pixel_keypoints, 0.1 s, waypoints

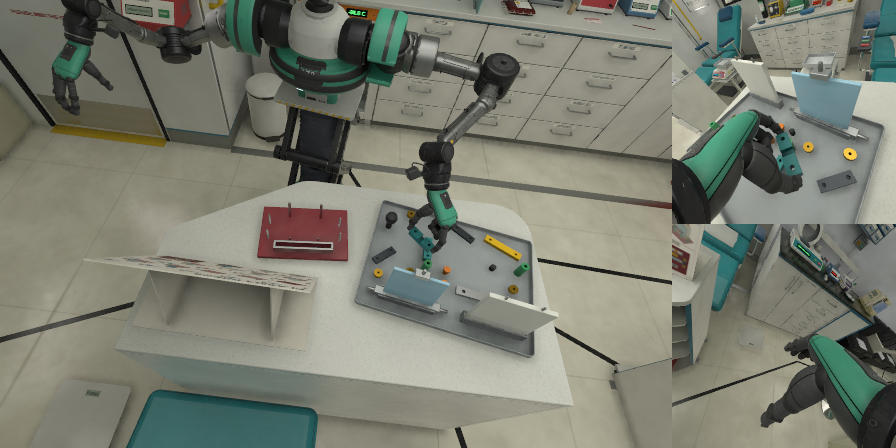R -657 -339 942, -8 54 84, -45 73 -51, 96, tips 15 -12 123, 21 106 124, 4 106 125, -13 107 122, -28 104 102. L 226 37 908, -34 68 65, -62 -68 39, 46, tips 15 -5 124, 15 -87 125, 6 -44 63, -10 -41 56, -22 -41 51. Base. Camera 868, 8 -55 -83

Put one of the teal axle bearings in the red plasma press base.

R232249500274294500239329500t500500500 L599467498566502498579525502t500491500i500510500m500500500r500500500l501501500 B500499500
